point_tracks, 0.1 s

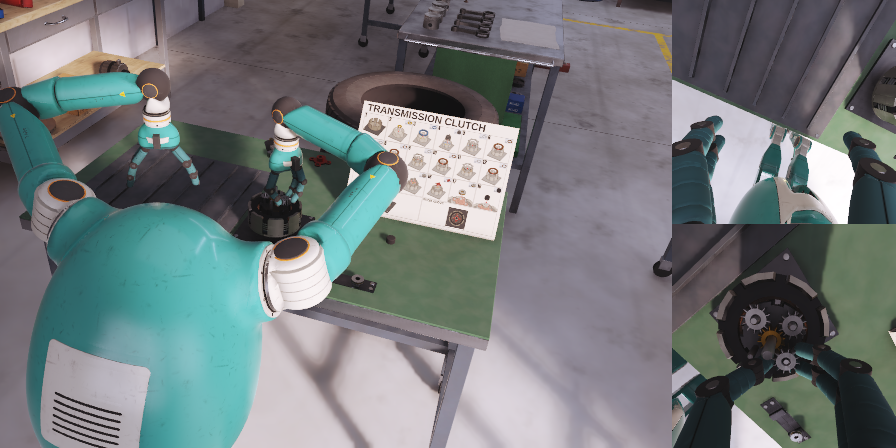R -129 -66 1555, -7 81 58, 75 -33 57, 21, tips 0 -19 146, 12 19 146, -12 19 147. L -408 -106 1458, -7 82 57, 99 0 13, 126, tips 0 75 145, 12 -74 146, -12 -74 146. Base. Camera 945, 8 -82 -57
0: (284.9, 154.9, 1.485)
1: (277.0, 199.2, 1.543)
2: (290.1, 194.1, 1.566)
3: (0.000, -0.019, 0.146)
4: (0.012, 0.019, 0.146)
5: (-0.012, 0.019, 0.147)
10: (157.5, 132.2, 1.390)
11: (193.8, 178.4, 1.468)
12: (130.1, 178.0, 1.449)
13: (0.000, 0.075, 0.145)
14: (0.012, -0.074, 0.146)
15: (-0.012, -0.074, 0.146)
base: (0.000, 0.000, 0.000)

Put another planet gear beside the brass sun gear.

0: (284.9, 154.8, 1.485)
1: (276.4, 199.4, 1.542)
2: (290.7, 193.8, 1.567)
3: (0.000, -0.022, 0.146)
4: (0.012, 0.022, 0.146)
5: (-0.012, 0.022, 0.147)
13: (0.000, 0.076, 0.145)
